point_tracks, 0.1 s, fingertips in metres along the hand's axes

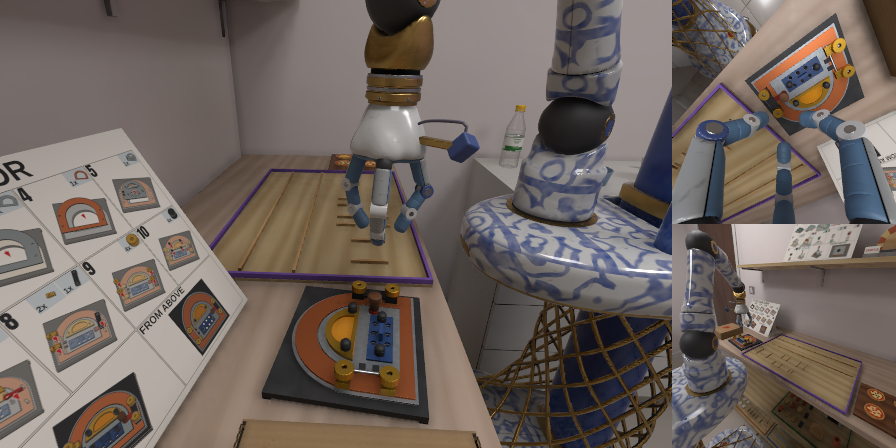R 58 0 448, -3 90 43, -95 10 -28, 40, tips 0 -28 147, 24 14 147, -24 14 147. Base. Camera 348, 1 -91 -42
0: (388.8, 128.2, 0.397)
1: (400.7, 221.1, 0.457)
2: (358.0, 225.7, 0.440)
3 thumb: (0.000, -0.028, 0.147)
4 index: (0.024, 0.014, 0.147)
5 middle: (-0.024, 0.014, 0.147)
base: (0.000, 0.000, 0.000)

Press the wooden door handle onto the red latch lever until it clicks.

done
